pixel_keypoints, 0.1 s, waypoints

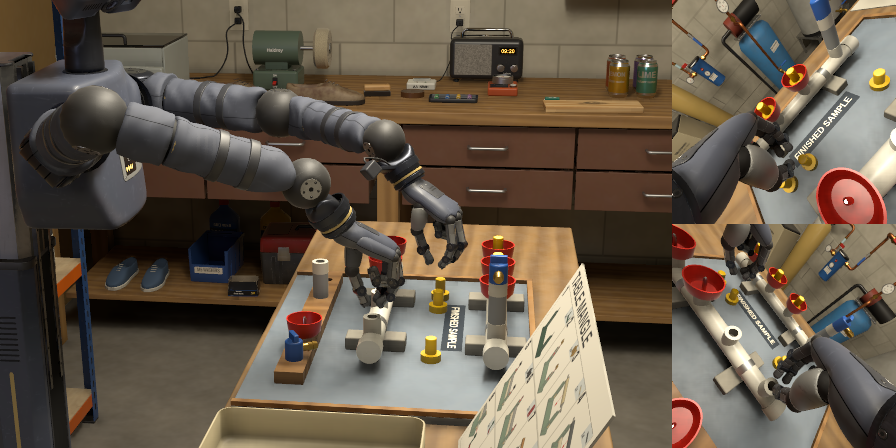R 56 113 1720, 1 95 30, 97 -9 24, 6, tips 15 36 124, 24 57 125, 6 57 125, -10 40 66, -22 39 60. L 171 60 1926, 0 95 30, -91 -13 41, 10, tips 16 -37 122, 23 -62 124, 6 -62 124, -10 -40 64, -21 -39 58. Camera 1600, -1 -95 -30

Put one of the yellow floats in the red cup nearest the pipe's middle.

R535498500t500500500i500500500m500500500r500500500l500500499 L601464500588561501613565498t499510503i500495502m501495502r500500502l500500502
